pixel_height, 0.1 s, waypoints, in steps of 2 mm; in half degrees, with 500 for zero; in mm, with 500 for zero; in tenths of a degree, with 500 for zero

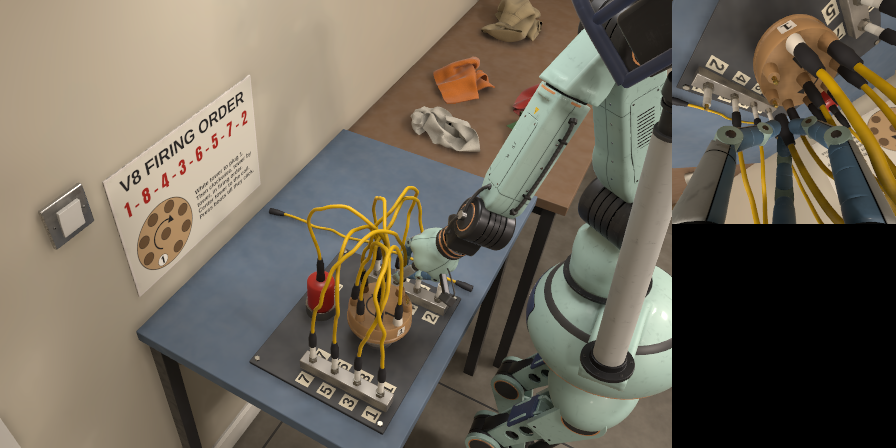R 145 903 824, -41 84 36, -85 -49 20, 10, tips 0 -13 145, 13 7 145, -9 6 145. Base. Camera 1904, 1 69 73, 100 -1 0

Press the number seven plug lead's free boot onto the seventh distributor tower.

R404273497495500498490t501514493i476487484m519493489 B500500500
